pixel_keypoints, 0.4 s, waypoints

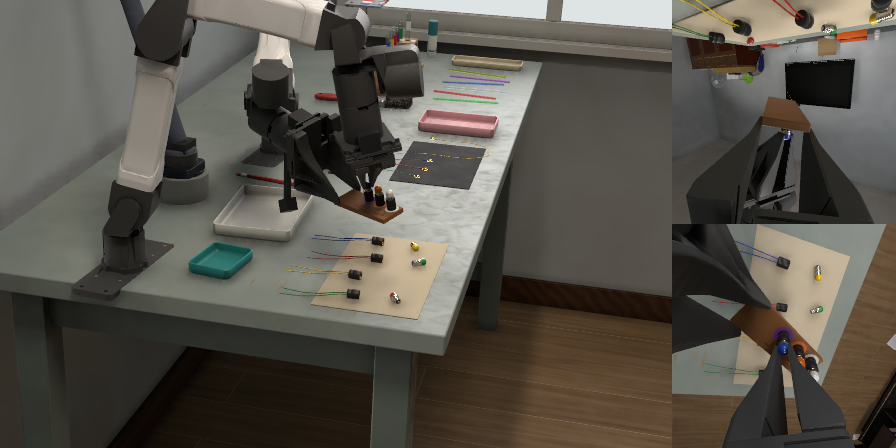R 45 -65 1666, 17 87 47, 96 -24 11, 10. L 13 -48 1708, 69 48 -55, 73 -45 52, 41. Camera 714, 3 -92 -38

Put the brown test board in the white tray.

R517323500515439500544428500 L456399500520441498495462502
